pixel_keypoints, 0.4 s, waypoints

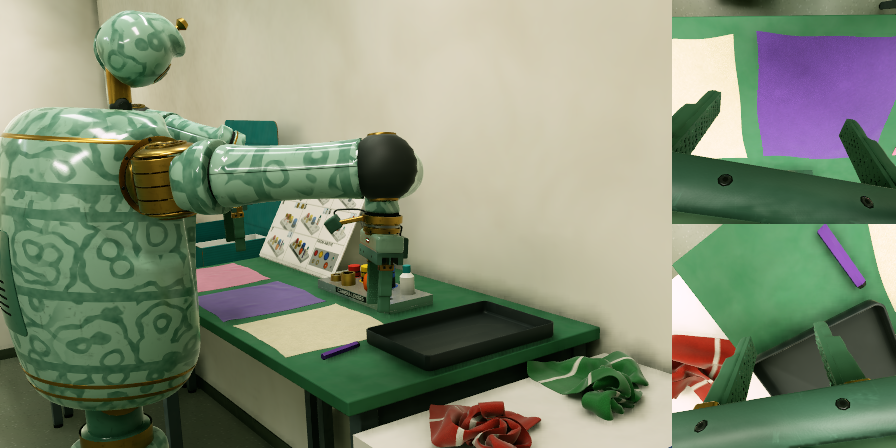R 73 134 1353, -4 99 13, -23 -13 96, 54. L -221 37 1709, 7 98 18, -30 -15 94, 110. Base. Camera 1336, -5 -98 -17

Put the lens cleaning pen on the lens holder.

R543534556535636551519624538 L394443500 B500500500
